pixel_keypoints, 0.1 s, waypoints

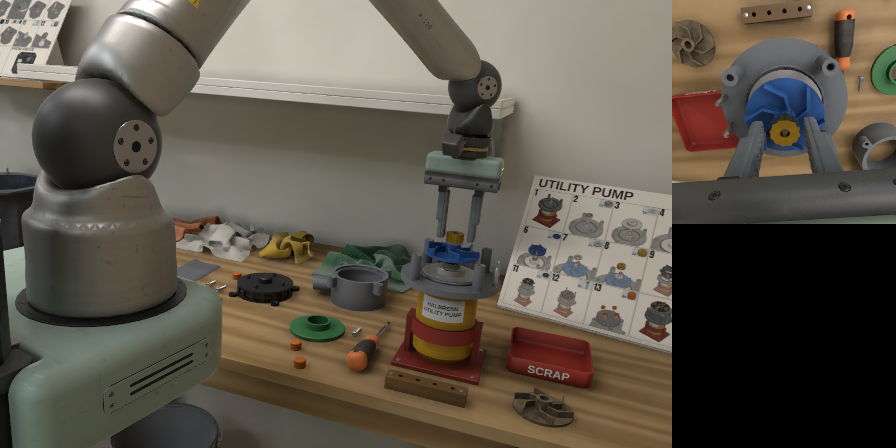R 191 12 899, -7 96 25, -93 -16 34, 36. Base. Camera 448, 7 -97 -25

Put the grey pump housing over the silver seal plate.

R629382496638500496603493496 B500500500
